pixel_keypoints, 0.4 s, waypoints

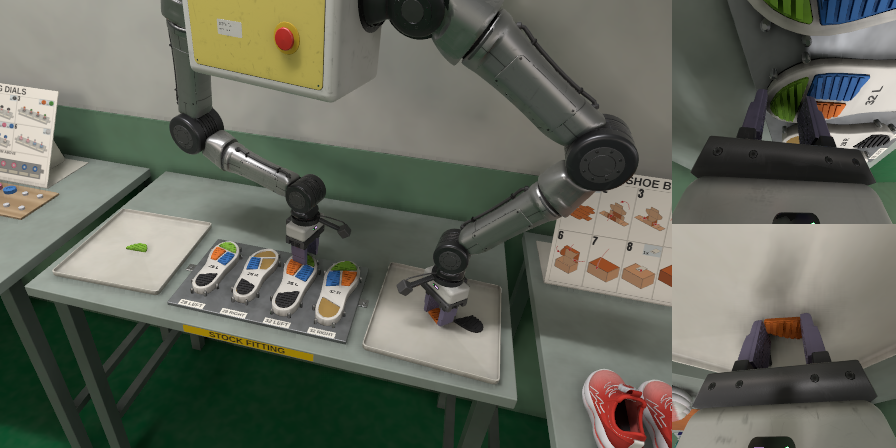R 234 200 1066, -5 83 55, -46 -51 72, 39. L -77 73 1182, -4 83 55, -50 46 -73, 40. Base. Camera 767, 5 -83 -55

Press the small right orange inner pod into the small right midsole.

R611569500607640503594619496 L473475505466543505478526505 B500500500
